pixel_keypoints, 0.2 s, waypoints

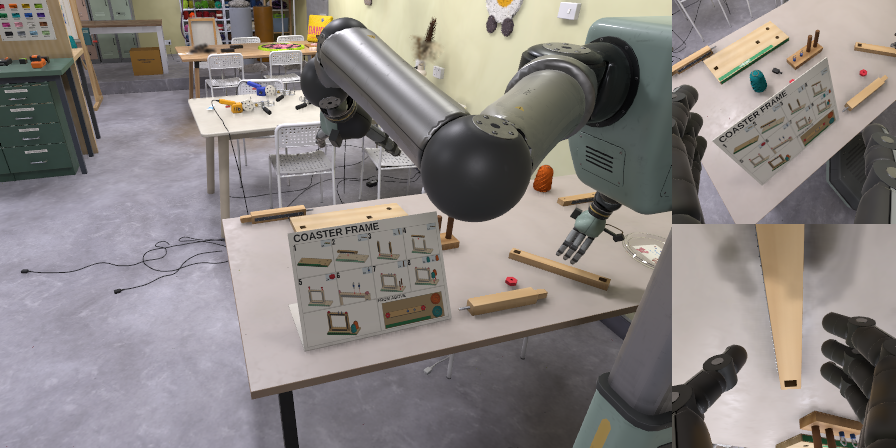R 731 81 1430, -24 76 61, -58 39 -71, 60, tips 0 -40 145, 23 38 147, 0 38 146, -23 38 147. L 44 -164 902, 25 21 95, 90 29 -31, 126, tips 0 76 145, 23 -74 147, 0 -74 147, -23 -74 147. Base. Camera 1594, 1 -87 -49

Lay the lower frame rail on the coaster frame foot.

R753494500734528502728547497t500499500i500500500m500500500r500500500 L507336499556388499488362499 B500500500
